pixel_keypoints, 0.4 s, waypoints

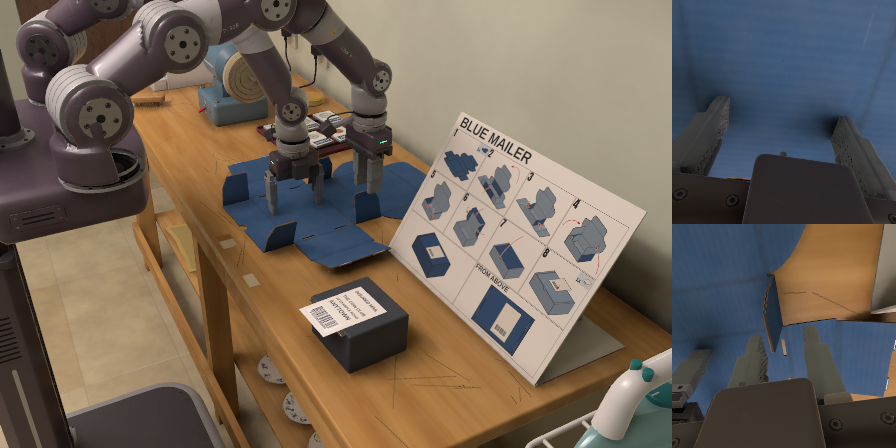R 64 -85 1354, 0 86 51, 54 43 -72, 34. L -88 -46 1447, 0 86 51, -90 22 -37, 93. Base. Camera 724, 0 -86 -52

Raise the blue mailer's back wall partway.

R535357505528430505541445504 L457399504433481503483466503 B500500500
